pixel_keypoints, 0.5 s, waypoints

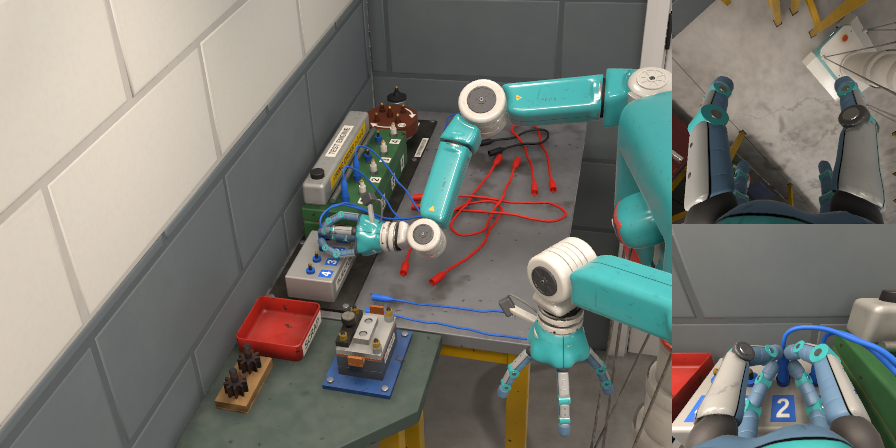R -24 18 1753, -94 -5 33, 31 21 93, 12, tips 0 -11 120, 10 0 121, 0 15 122, -16 0 122. L 312 235 1224, 9 83 56, 4 -56 83, 126, tips 0 73 123, 73 0 123, 0 -73 123, -73 0 123. Base. Camera 1881, -9 -83 -55

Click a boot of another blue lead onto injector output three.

R563506485501498481510510493t500486503i516500502m500511502r491500501 L721649500
